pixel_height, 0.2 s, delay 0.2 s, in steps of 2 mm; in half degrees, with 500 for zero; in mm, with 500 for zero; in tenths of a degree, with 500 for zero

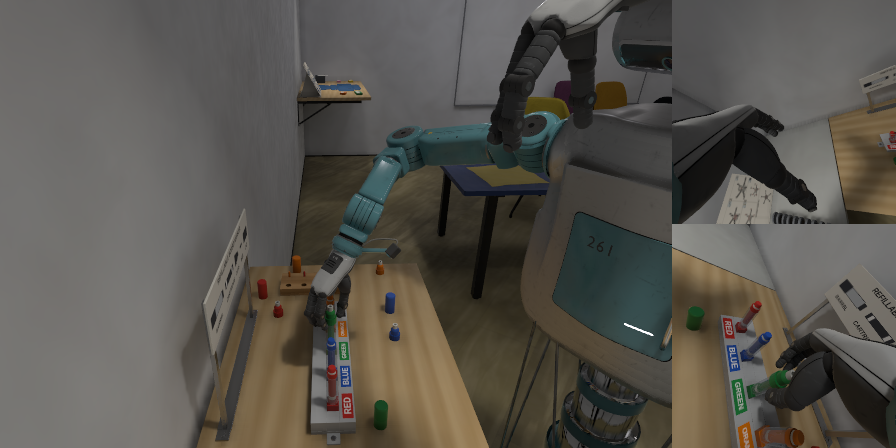R -14 545 702, 0 100 1, -73 1 -68, 34, tips 15 22 124, 24 71 125, 7 71 125. L 189 82 382, 0 100 0, 85 0 53, 96, tips 15 12 123, 21 -106 124, 4 -106 125. Base. Camera 1465, 0 43 90, 100 1 0

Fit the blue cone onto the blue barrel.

R329316461500430499499t500500500i500500500m500500500 L545123691 B500500500
